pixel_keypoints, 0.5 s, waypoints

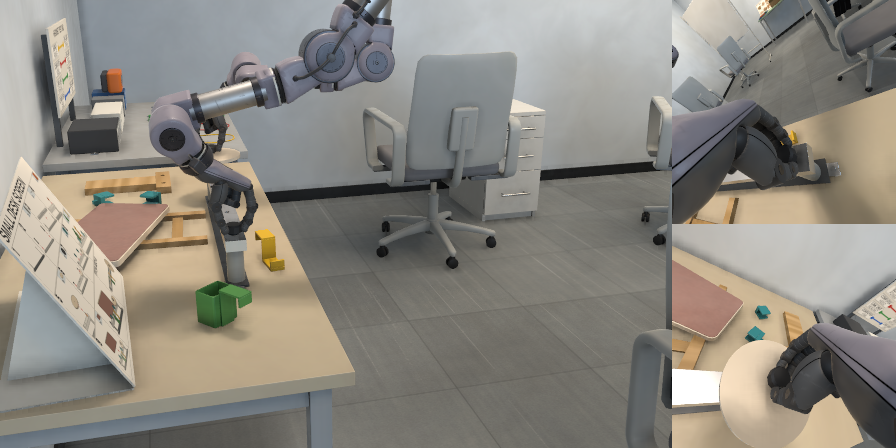R -324 -202 1863, 1 95 32, -97 -7 24, 24, tips 14 27 124, 22 67 125, 5 64 125, -12 42 56, -28 40 51. L -194 4 1373, 1 94 34, -83 20 -53, 23, tips 16 -27 124, 22 -63 125, 5 -66 125, -12 -43 55, -28 -40 51. Base. Camera 1336, -1 -94 -34

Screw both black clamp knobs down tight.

R372314499380383499370382500t502509498i499495498m500495498r500501500l500499501 L394410501390502505404499495t500488497i499506498m500506498r500500500l500500500
